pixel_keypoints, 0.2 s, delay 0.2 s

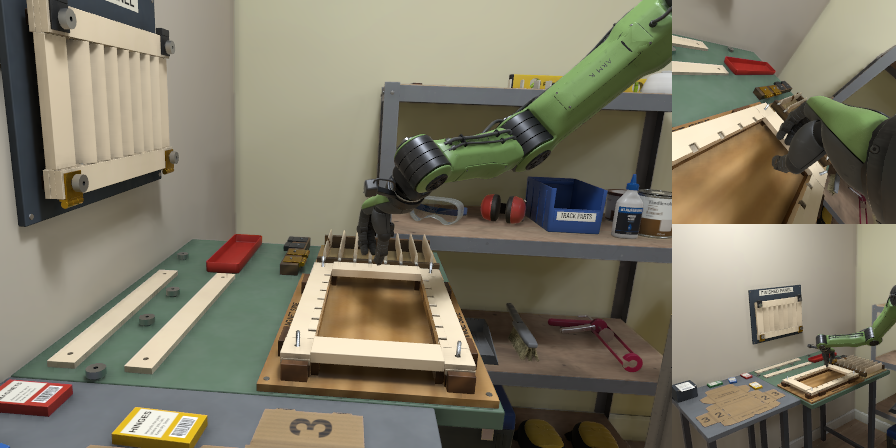R 68 51 931, -7 93 37, -33 -37 87, 26, tips 15 25 124, 24 67 126, 6 66 125, -10 40 66. Base. Camera 364, 4 -97 -23

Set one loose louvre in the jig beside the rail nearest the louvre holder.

R540441580528527600521516578t500508500i500492500m500493500r500500500 B500500500
